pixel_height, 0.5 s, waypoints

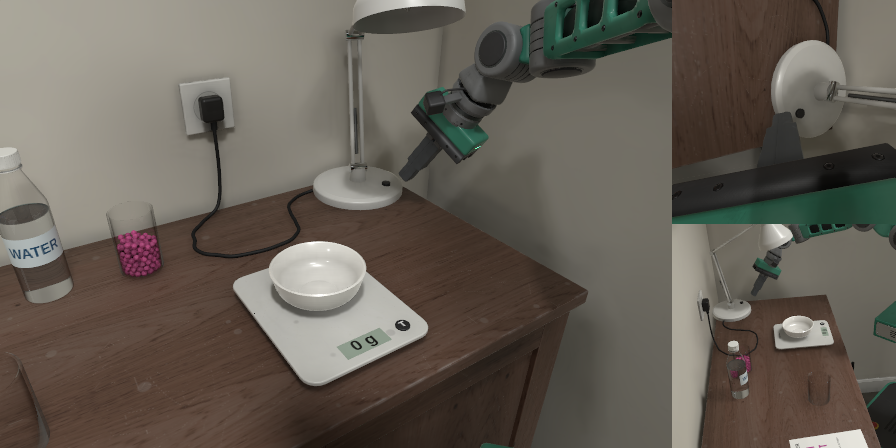R 126 344 798, -42 82 38, -61 -57 56, 0. Camera 411, 0 49 87, 100 0 0

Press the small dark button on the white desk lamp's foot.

R388166051501500500500
